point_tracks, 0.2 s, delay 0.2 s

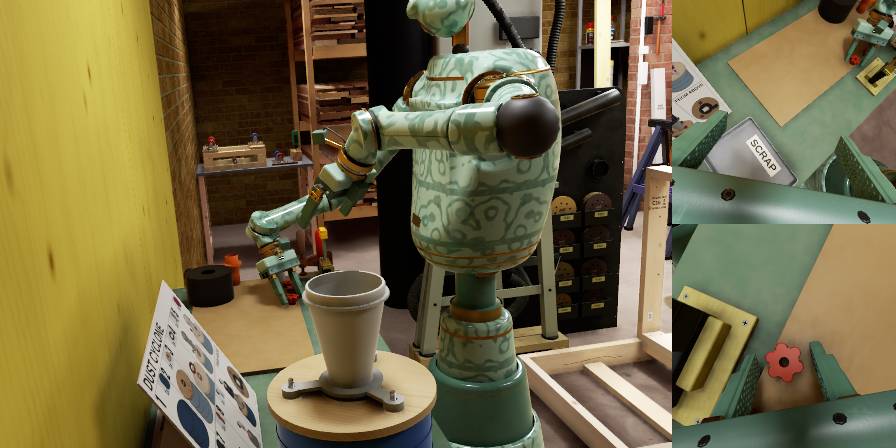R -120 198 1748, 40 91 -11, -68 22 -70, 51. L -21 -17 1252, -41 70 58, 66 -21 72, 110. Base. Camera 1436, -6 -97 -24
0: (273.6, 255.3, 1.761)
1: (300.4, 292.0, 1.773)
2: (281.1, 299.8, 1.723)
10: (350.6, 167.5, 1.183)
11: (346.1, 207.7, 1.299)
12: (301.0, 221.0, 1.205)
base: (0.000, 0.000, 0.000)

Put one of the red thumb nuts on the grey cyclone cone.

0: (273.5, 255.4, 1.761)
1: (296.8, 293.4, 1.763)
2: (284.5, 298.4, 1.732)
10: (350.6, 167.5, 1.182)
11: (346.1, 207.7, 1.299)
12: (301.0, 221.0, 1.205)
